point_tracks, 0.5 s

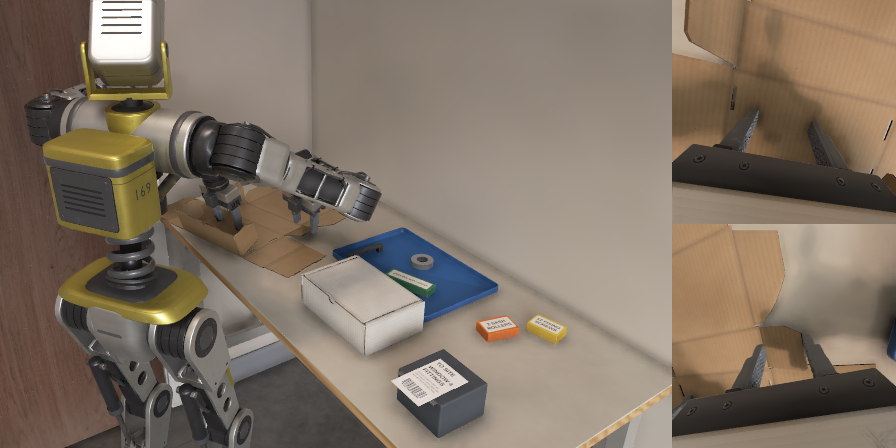R -82 -2 1808, 2 70 71, 76 45 -47, 51. L -298 -9 1867, 15 78 61, 76 30 -58, 70. Base. Camera 865, 1 -89 -46
0: (302.1, 189.5, 1.722)
1: (294.9, 216.5, 1.824)
2: (314.6, 228.3, 1.791)
10: (217.0, 184.6, 1.795)
11: (238.9, 224.7, 1.841)
12: (217.4, 214.9, 1.893)
base: (0.000, 0.000, 0.000)

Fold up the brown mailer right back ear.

0: (296.7, 174.1, 1.733)
1: (285.5, 201.6, 1.831)
2: (303.8, 214.7, 1.800)
10: (217.3, 188.8, 1.801)
11: (239.0, 228.9, 1.847)
12: (217.6, 219.0, 1.899)
